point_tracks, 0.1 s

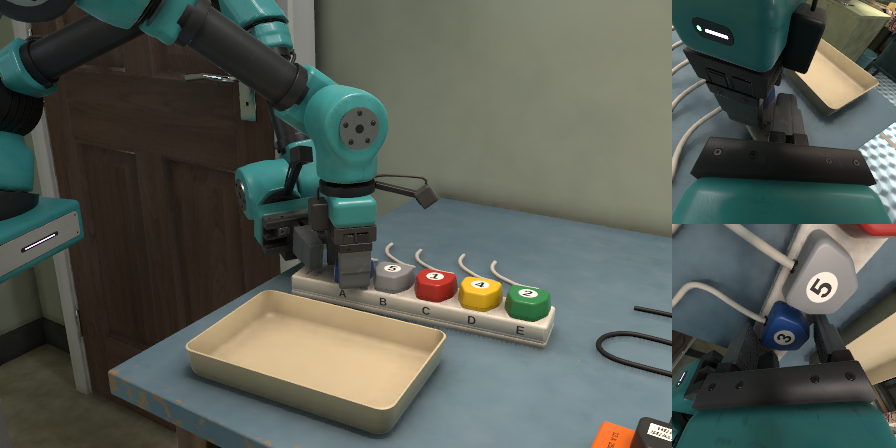R 15 55 852, 1 94 34, 20 33 -92, 67. L -30 38 865, 43 48 -76, -90 17 -40, 0. Camera 390, -1 -94 -34
0: (346.0, 176.3, 0.811)
1: (339.6, 252.5, 0.892)
2: (354.2, 278.6, 0.812)
10: (279.3, 209.2, 0.957)
11: (305.2, 253.1, 0.861)
12: (319.0, 250.3, 0.869)

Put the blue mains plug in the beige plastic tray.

0: (345.9, 180.1, 0.812)
1: (339.6, 255.9, 0.893)
2: (354.2, 282.3, 0.813)
10: (279.4, 212.4, 0.958)
11: (305.3, 256.6, 0.863)
12: (319.1, 253.8, 0.871)
